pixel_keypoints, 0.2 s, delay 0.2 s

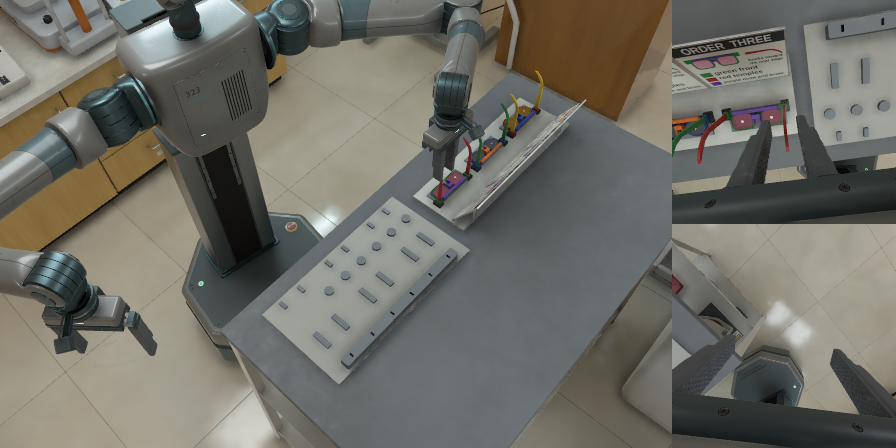R -419 234 1159, 7 57 82, -100 -1 9, 128. L 267 -134 1503, 7 59 81, -70 61 -38, 34. Base. Camera 1316, -7 -58 -81

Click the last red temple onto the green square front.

R256639500318683500244679500 L592310469576384464603349478 B500500500
